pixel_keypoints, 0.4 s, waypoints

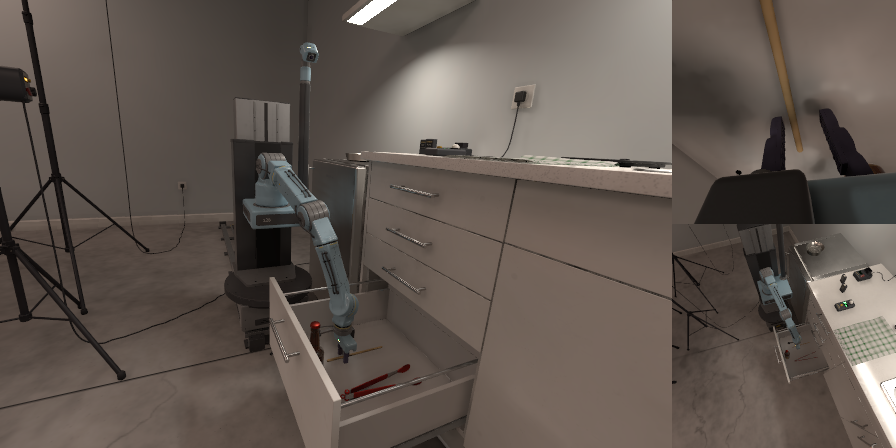R 18 464 1083, -5 96 26, 40 26 -88, 36. Camera 738, 5 -97 -25

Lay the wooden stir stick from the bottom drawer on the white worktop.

R506650503
